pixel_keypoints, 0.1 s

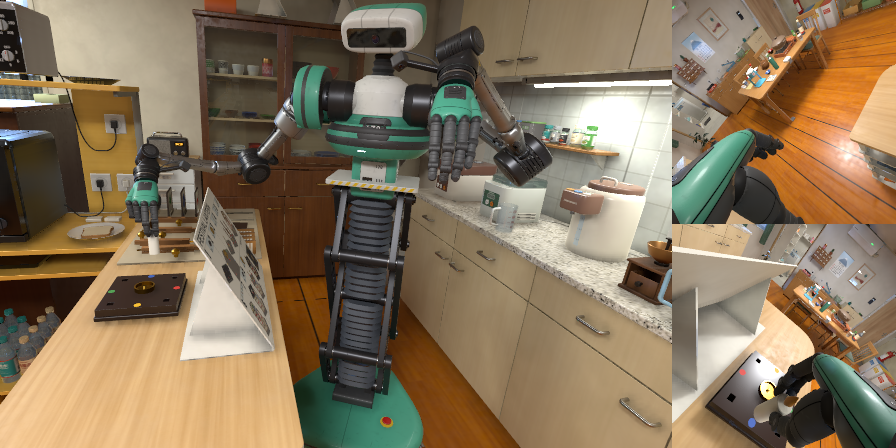R -495 18 1019, -1 98 19, 31 18 -93, 18, tips 16 30 124, 24 62 125, 6 63 125, -10 43 56, -22 42 50. L 167 -94 627, -6 95 32, 23 -30 93, 96, tips 15 12 123, 21 -106 124, 4 -106 125, -13 -107 122, -28 -104 102. Base. Camera 1367, 6 -95 -32

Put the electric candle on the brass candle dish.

R305459453309526446309529459t502520493i498490497m500489496r500500500l501499501 L609301500598407500599423500 B500500500
